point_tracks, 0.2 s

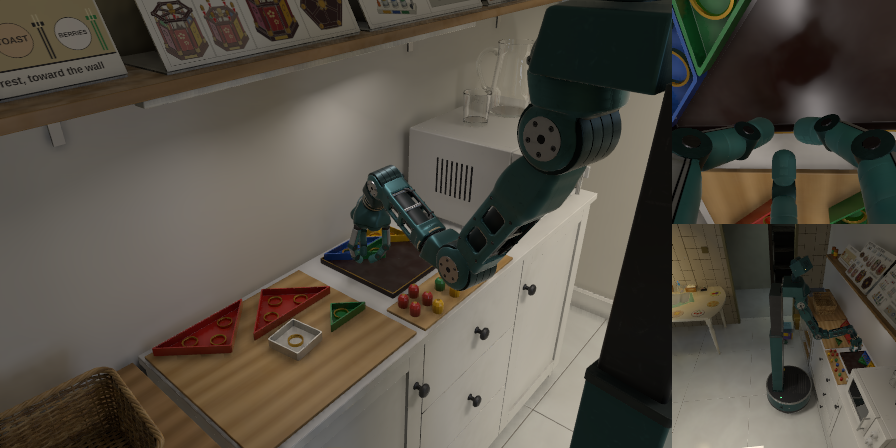R 73 78 1345, -10 87 48, 18 49 -85, 18, tips 0 -17 152, 15 9 153, -15 9 153. Base. Camera 1568, -4 -88 -47
0: (370.3, 211.6, 1.287)
1: (362.4, 250.0, 1.361)
2: (366.0, 258.3, 1.328)
3: (0.000, -0.017, 0.152)
4: (0.015, 0.009, 0.153)
5: (-0.015, 0.009, 0.153)
base: (0.000, 0.000, 0.000)

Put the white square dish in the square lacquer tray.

0: (355.7, 221.8, 1.242)
1: (349.0, 261.8, 1.314)
2: (353.3, 270.3, 1.281)
3: (0.000, -0.018, 0.152)
